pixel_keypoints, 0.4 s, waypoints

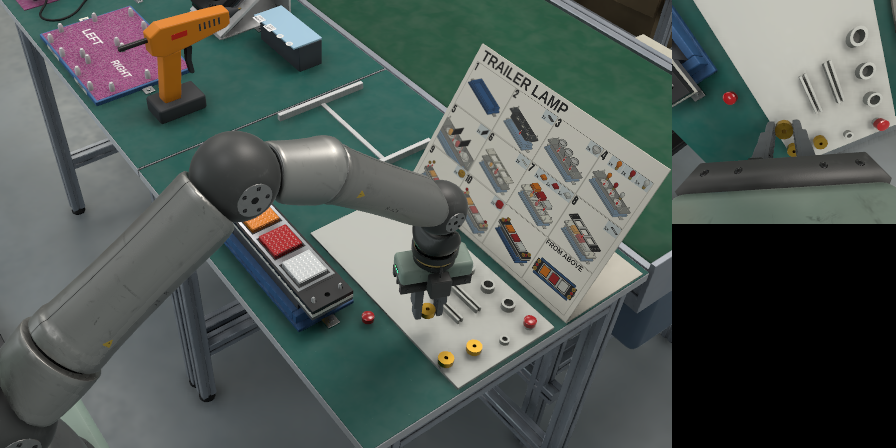R 146 134 1326, 0 71 71, 98 -15 15, 24. Base. Camera 1089, 1 -71 -70

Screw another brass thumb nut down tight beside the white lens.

R564503483552595478568575489 B500500500
